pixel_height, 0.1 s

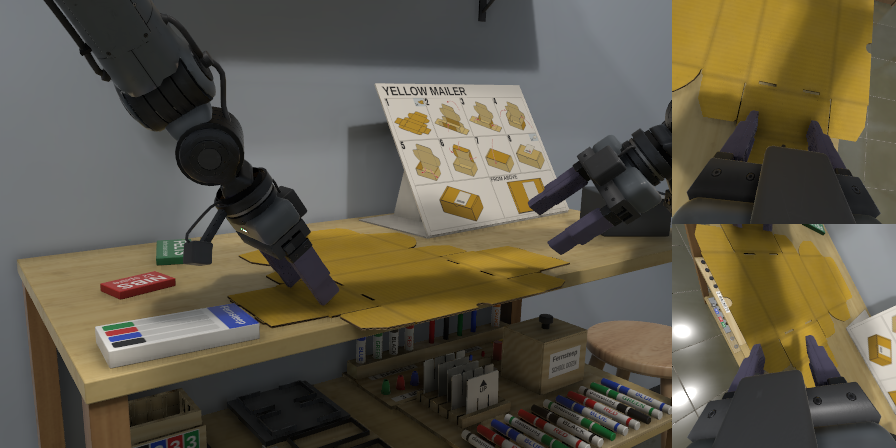R 278 167 803, -69 65 32, -16 -57 81, 60. L -33 230 747, 48 82 31, 54 0 -84, 70. Base. Camera 254, 0 21 98, 100 0 0

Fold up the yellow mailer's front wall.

R557241073522494501500 L307285019500500500500 B500500500
